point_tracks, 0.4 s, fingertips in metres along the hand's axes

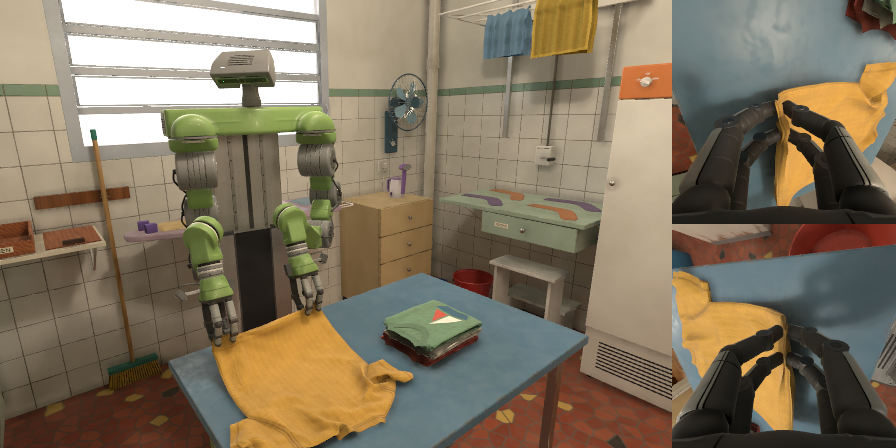R -269 273 993, 21 98 -5, -56 16 81, 0, tips 18 -7 147, 18 9 147, -18 8 147, -18 -7 148. L -68 231 1139, 24 97 -4, 55 -17 -82, 0, tips 19 4 147, 18 -12 147, -18 -9 146, -18 7 148. Base. Camera 599, -2 -97 -26
0: (213.0, 287.7, 0.999)
1: (224.3, 337.3, 0.984)
2: (221.4, 336.8, 1.001)
3 thumb: (0.018, -0.007, 0.147)
4 index: (0.018, 0.009, 0.147)
5 middle: (-0.018, 0.008, 0.147)
6 ring: (-0.018, -0.007, 0.148)
10: (299.9, 264.5, 1.144)
11: (312.1, 307.0, 1.131)
12: (308.4, 307.0, 1.147)
13 thumb: (0.019, 0.004, 0.147)
14 index: (0.018, -0.012, 0.147)
15 middle: (-0.018, -0.009, 0.146)
16 ring: (-0.018, 0.007, 0.148)
base: (0.000, 0.000, 0.000)

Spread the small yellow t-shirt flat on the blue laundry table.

0: (208.3, 296.9, 1.039)
1: (218.7, 344.5, 1.030)
2: (216.0, 343.5, 1.047)
3 thumb: (0.018, 0.024, 0.126)
4 index: (0.018, -0.035, 0.114)
5 middle: (-0.018, -0.034, 0.115)
6 ring: (-0.018, 0.038, 0.113)
10: (293.5, 273.4, 1.184)
11: (304.2, 314.6, 1.177)
12: (300.7, 314.2, 1.193)
13 thumb: (0.019, -0.029, 0.125)
14 index: (0.018, 0.032, 0.116)
15 middle: (-0.018, 0.033, 0.116)
16 ring: (-0.018, -0.038, 0.113)
